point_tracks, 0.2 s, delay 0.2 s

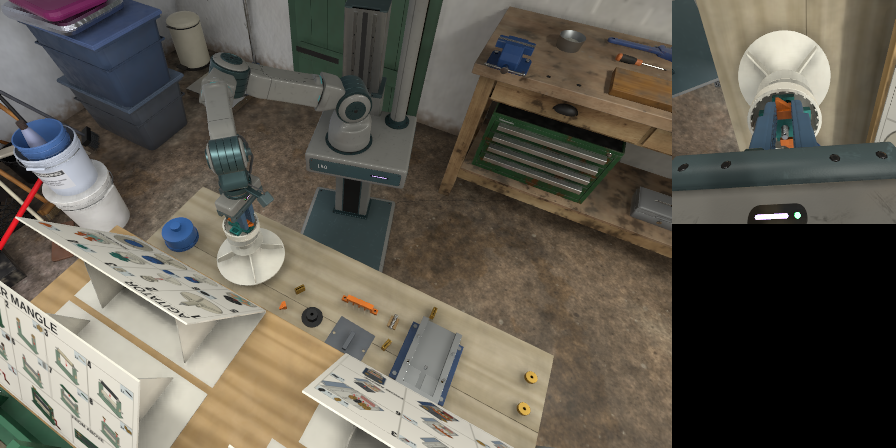R -223 -6 928, -2 59 81, -48 71 -52, 15. Camera 956, 2 -59 -81
0: (236.5, 188.6, 0.831)
1: (250.2, 215.6, 0.937)
2: (241.7, 225.5, 0.919)

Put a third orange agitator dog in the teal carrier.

0: (237.2, 190.9, 0.837)
1: (249.0, 219.5, 0.939)
2: (244.2, 225.1, 0.929)
